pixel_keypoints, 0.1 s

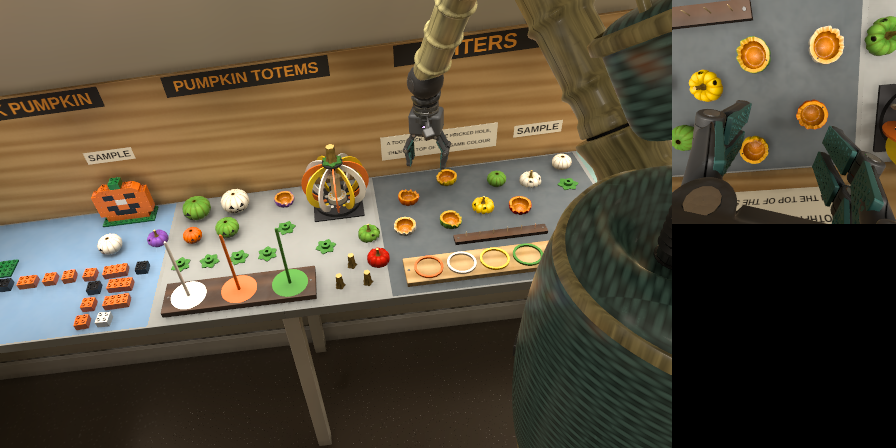R 244 -175 1493, 13 74 66, -94 -12 32, 77. Base. Camera 1054, -12 -73 -67

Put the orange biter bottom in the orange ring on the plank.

R578361528596411535561418518 B500500500
